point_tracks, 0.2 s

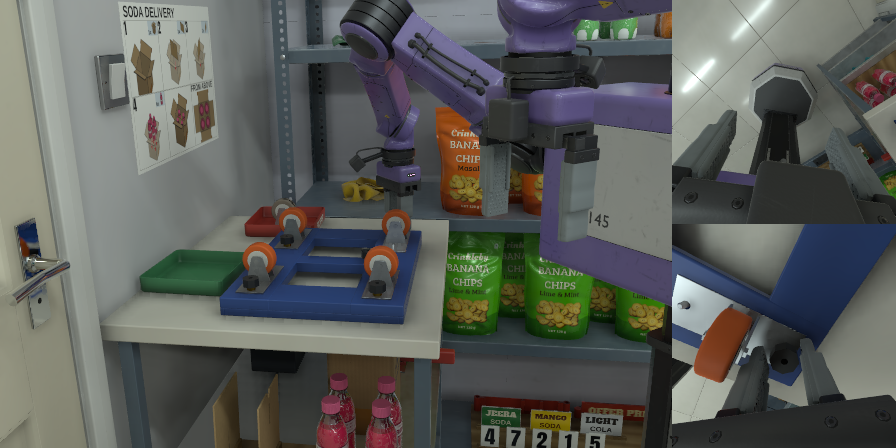R 128 -4 1378, 3 96 28, -46 -24 86, 34. L 191 -10 658, 3 96 28, -48 -23 85, 94. Base. Camera 447, -3 -96 -28
0: (397.0, 163.7, 1.344)
1: (404.7, 224.3, 1.355)
2: (390.6, 218.2, 1.401)
10: (536.8, 89.0, 0.624)
11: (491.1, 201.3, 0.706)
12: (575.9, 227.1, 0.610)
base: (0.000, 0.000, 0.000)

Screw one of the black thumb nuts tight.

0: (397.0, 163.8, 1.344)
1: (409.4, 222.9, 1.365)
2: (385.7, 219.7, 1.392)
10: (537.0, 88.9, 0.624)
11: (491.2, 201.2, 0.706)
12: (576.0, 227.1, 0.610)
